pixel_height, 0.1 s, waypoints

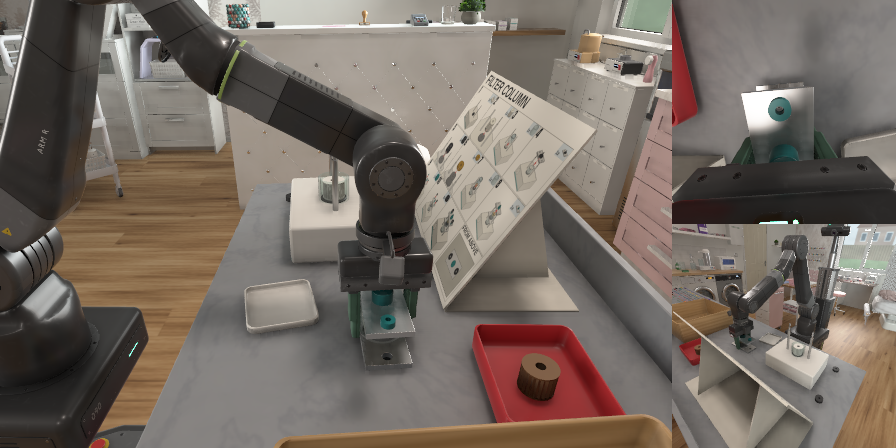R 54 398 465, 0 100 0, -100 0 -7, 58. Base. Camera 413, -1 47 88, 100 2 0

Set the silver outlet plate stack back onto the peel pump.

R380324015500500500490 B500500500
